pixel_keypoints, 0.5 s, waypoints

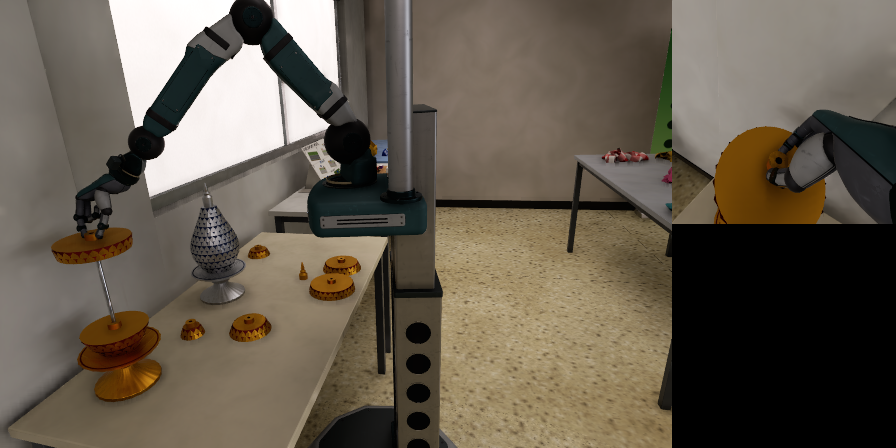R -550 18 944, -5 100 -5, -97 -4 23, 13, tips 15 27 124, 15 65 125, 6 45 63. Base. Camera 677, -6 -95 -31

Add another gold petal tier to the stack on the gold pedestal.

R275519544275596547267595543t501516496i502484495m500500500 B500500500
